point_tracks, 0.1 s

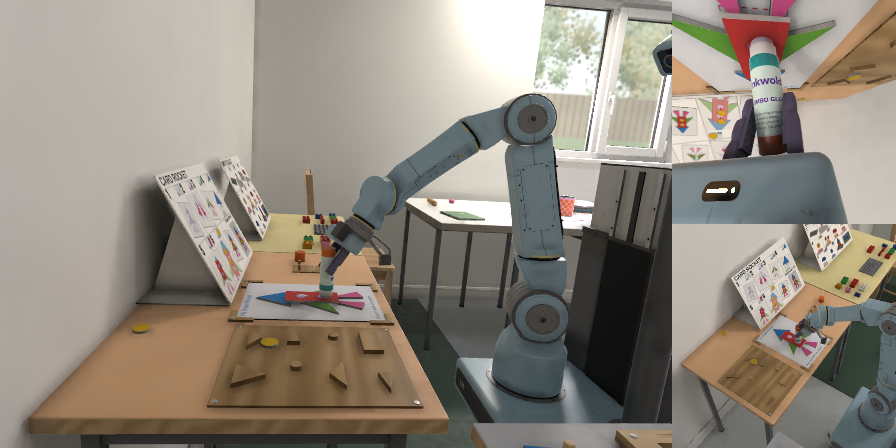R -11 95 925, -58 81 -7, 41 22 -88, 28. Base. Camera 349, 6 -98 -19
0: (362.2, 222.0, 0.933)
1: (325.2, 264.0, 0.946)
2: (334.3, 271.1, 0.903)
base: (0.000, 0.000, 0.000)

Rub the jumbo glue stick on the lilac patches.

0: (361.0, 221.6, 0.940)
1: (327.0, 265.3, 0.941)
2: (330.7, 268.3, 0.923)
